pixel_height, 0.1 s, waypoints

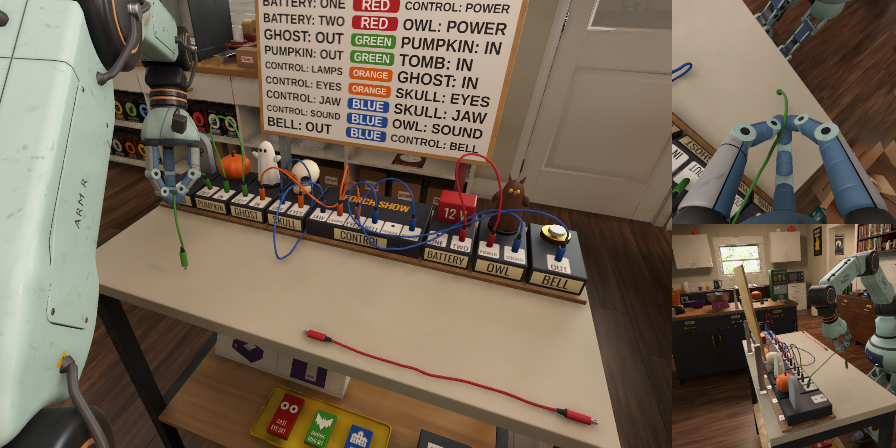R -287 344 593, 1 89 -46, -100 -1 -2, 0, tips 0 -5 147, 5 5 146, -6 4 147. Base. Camera 491, 0 56 83, 100 0 0

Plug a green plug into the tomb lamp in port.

R192195146500482499502t500512493i487491491m515491490 B500500500
